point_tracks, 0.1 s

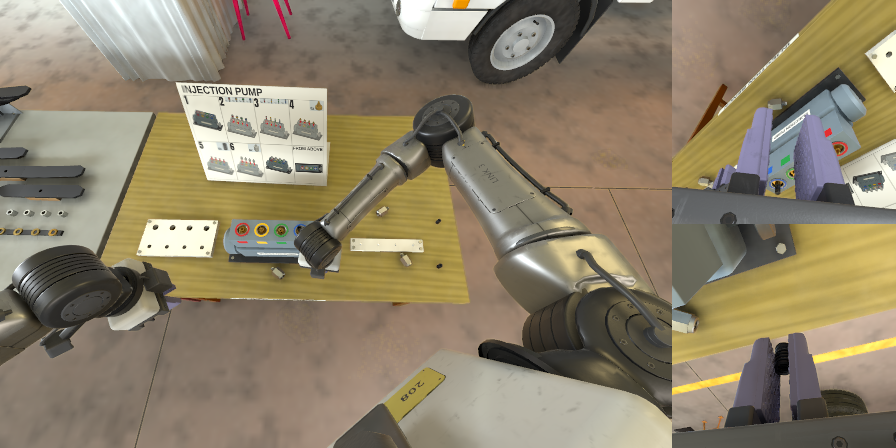R -37 108 653, 0 38 92, 99 13 -5, 11. L -318 138 453, 0 38 93, -56 -77 31, 20. Base. Camera 791, 0 -38 -93
0: (318.5, 251.2, 0.542)
1: (315.5, 262.7, 0.653)
2: (326.9, 264.3, 0.652)
10: (108.3, 289.4, 0.342)
11: (160.2, 288.2, 0.460)
12: (167.4, 306.8, 0.447)
base: (0.000, 0.000, 0.000)

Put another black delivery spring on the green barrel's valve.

0: (302.8, 235.1, 0.520)
1: (304.5, 250.1, 0.631)
2: (312.1, 251.1, 0.630)
10: (108.2, 289.2, 0.342)
11: (160.0, 288.0, 0.459)
12: (167.3, 306.7, 0.447)
